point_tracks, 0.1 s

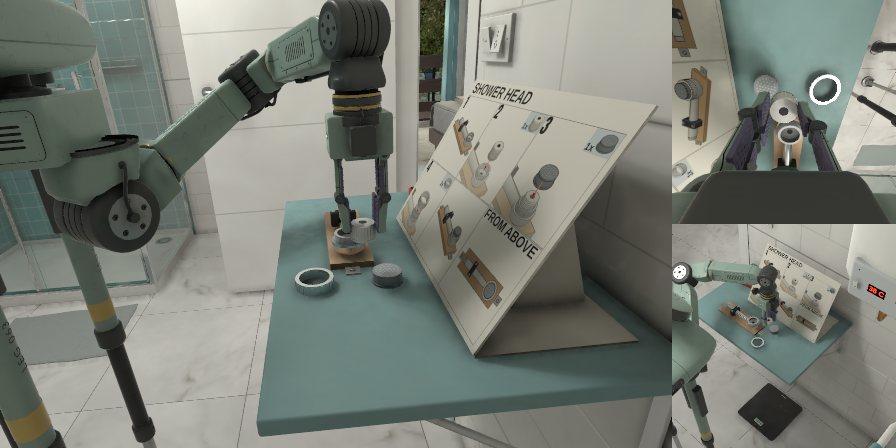R 38 -10 598, 7 92 38, -99 10 -7, 35. Camera 327, -6 -92 -38
0: (357.4, 132.5, 0.553)
1: (380.0, 214.5, 0.600)
2: (342.4, 218.2, 0.597)

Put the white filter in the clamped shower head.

0: (348.2, 128.6, 0.597)
1: (358.4, 206.1, 0.644)
2: (345.7, 207.6, 0.641)
